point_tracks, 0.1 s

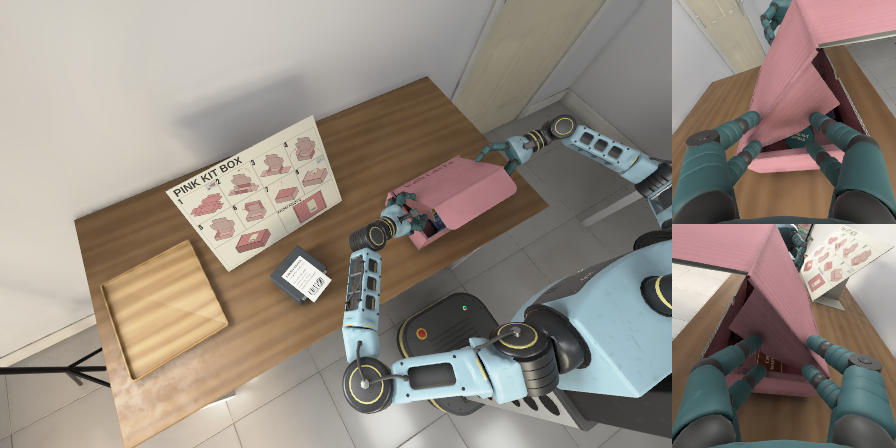R 450 -170 930, -84 47 26, -49 -87 1, 46, tips 19 -31 131, 19 32 131, -19 28 131, -19 -29 131. L 220 -42 872, 66 -36 66, 49 87 -1, 50, tips 18 34 131, 19 -33 131, -19 -33 131, -19 33 131. Base. Camera 898, 1 -42 -91
0: (521.9, 146.1, 0.899)
1: (487.9, 176.7, 0.930)
2: (477.2, 157.8, 0.930)
3: (0.019, -0.031, 0.131)
4: (0.019, 0.032, 0.131)
5: (-0.019, 0.028, 0.131)
6: (-0.019, -0.029, 0.131)
10: (389.2, 223.6, 0.793)
11: (417.9, 219.0, 0.871)
12: (405.9, 197.6, 0.872)
13: (0.018, 0.034, 0.131)
14: (0.019, -0.033, 0.131)
15: (-0.019, -0.033, 0.131)
16: (-0.019, 0.033, 0.131)
base: (0.000, 0.000, 0.000)

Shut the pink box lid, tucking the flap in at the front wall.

0: (534.2, 139.6, 0.880)
1: (498.6, 170.6, 0.911)
2: (488.2, 152.1, 0.912)
3: (0.019, -0.030, 0.131)
4: (0.019, 0.031, 0.131)
5: (-0.019, 0.030, 0.131)
6: (-0.019, -0.030, 0.131)
10: (389.3, 224.4, 0.797)
11: (416.7, 217.7, 0.876)
12: (407.1, 200.9, 0.877)
13: (0.018, 0.032, 0.131)
14: (0.019, -0.029, 0.130)
